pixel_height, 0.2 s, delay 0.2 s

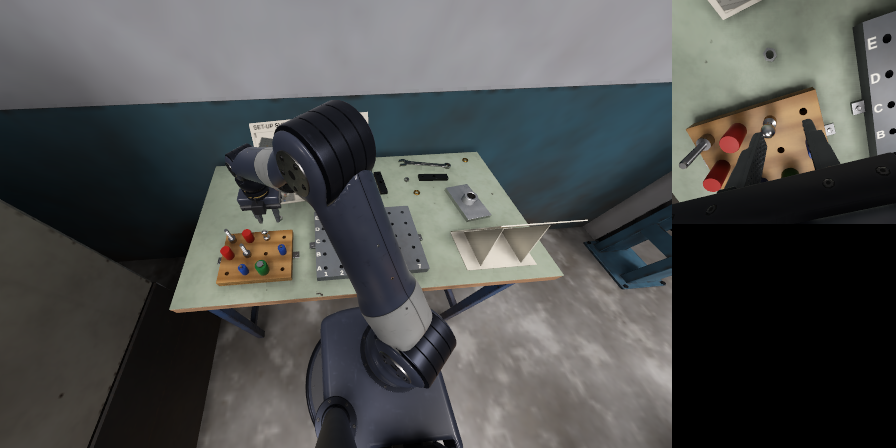R -212 573 422, 1 100 1, 100 -1 8, 43. Base. Head -5 55. Camera 695, 0 82 57, 100 0 0

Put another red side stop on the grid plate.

R245227096500500501500 B500500500
